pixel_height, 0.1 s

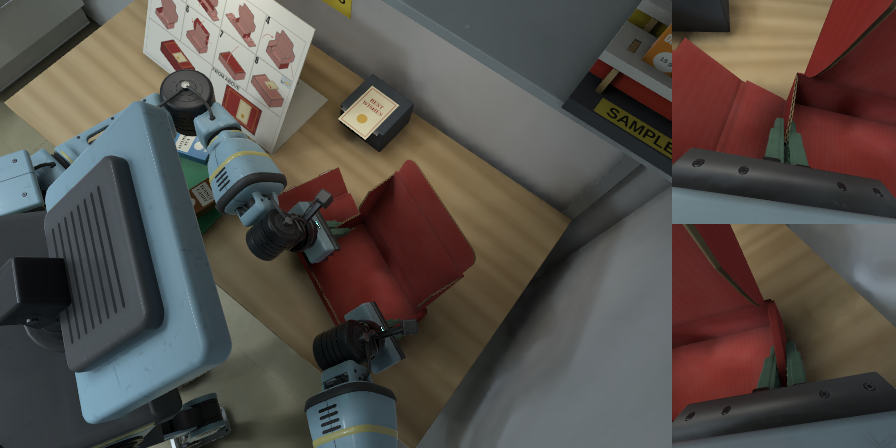R 140 968 168, 53 80 28, 46 0 -89, 9. L 37 980 373, 60 73 33, 48 0 -88, 3. Base. Camera 1003, 2 93 37, 100 -3 0

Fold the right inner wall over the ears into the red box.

R397328034500501500491 L339228028496502507510 B500500500
